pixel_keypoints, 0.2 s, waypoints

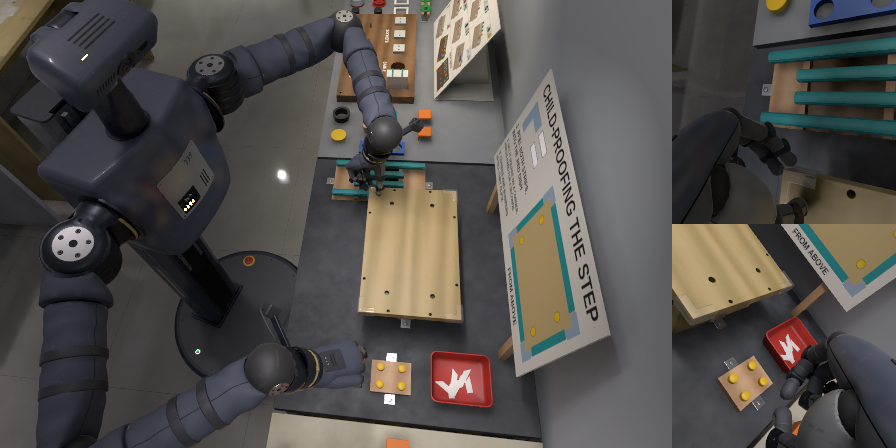R 12 271 816, 7 53 85, 95 -30 11, 1, tips 17 35 106, 19 58 108, 6 44 74, -10 40 66, -22 39 60. L 95 -93 1109, 18 77 61, 53 45 -72, 29, tips 15 -26 124, 23 -70 126, 7 -70 125, -10 -41 65, -22 -39 59. Base. Camera 1035, -7 -53 -85

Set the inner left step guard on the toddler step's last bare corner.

R501686500t500501500i500500500m500499501r499500500l500500500 L530382501543450498529437504t500505501i499497500m500496500r500501501l501500501 B500500500
